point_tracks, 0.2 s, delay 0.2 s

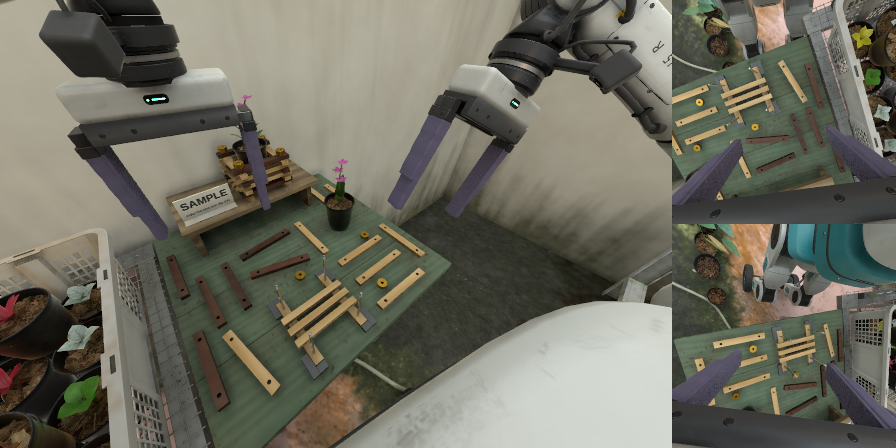R 146 -32 349, -35 81 47, -85 -6 -52, 128. L -172 -16 320, 0 73 68, -89 31 -33, 128. Base. Camera 1305, 0 -73 -68
0: (478.7, 124.6, 0.293)
1: (455.4, 207.4, 0.388)
2: (394.9, 197.0, 0.311)
10: (173.1, 125.6, 0.239)
11: (154.5, 228.3, 0.296)
12: (265.8, 197.7, 0.345)
base: (0.000, 0.000, 0.000)

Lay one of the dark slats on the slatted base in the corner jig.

0: (458.8, 116.2, 0.280)
1: (446.8, 198.3, 0.381)
2: (381.2, 201.6, 0.306)
10: (173.0, 125.7, 0.239)
11: (154.5, 228.5, 0.296)
12: (265.8, 197.8, 0.345)
